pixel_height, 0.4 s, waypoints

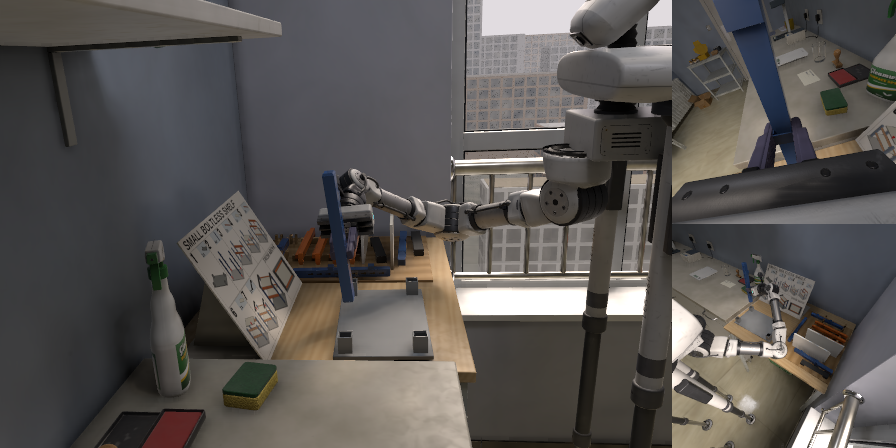R -7 360 1019, -12 37 -92, -98 9 16, 22. Base. Camera 579, -1 28 96, 100 5 0

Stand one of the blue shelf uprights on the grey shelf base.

R340276171491489511489 B499500500
